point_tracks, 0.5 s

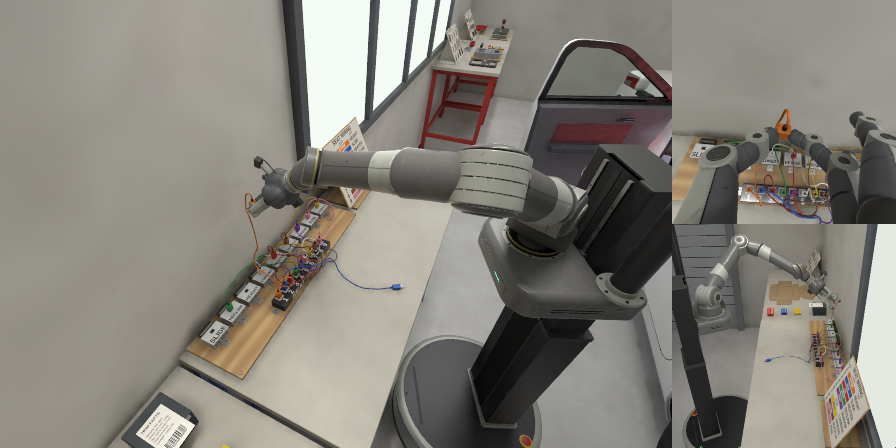R -229 -62 972, -67 25 70, 40 -67 62, 12, tips 0 -19 176, 30 94 177, 0 16 177, -30 94 177. Base. Camera 951, -1 -76 -65
0: (279.0, 188.5, 0.888)
1: (253.0, 205.3, 0.962)
2: (259.1, 198.3, 0.982)
3: (0.000, -0.019, 0.176)
4: (0.030, 0.094, 0.177)
5: (0.000, 0.016, 0.177)
6: (-0.030, 0.094, 0.177)
base: (0.000, 0.000, 0.000)

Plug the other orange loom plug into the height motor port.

0: (297.0, 177.0, 0.975)
1: (272.9, 192.0, 1.053)
2: (276.3, 188.1, 1.066)
3: (0.000, -0.014, 0.174)
5: (0.000, 0.007, 0.174)
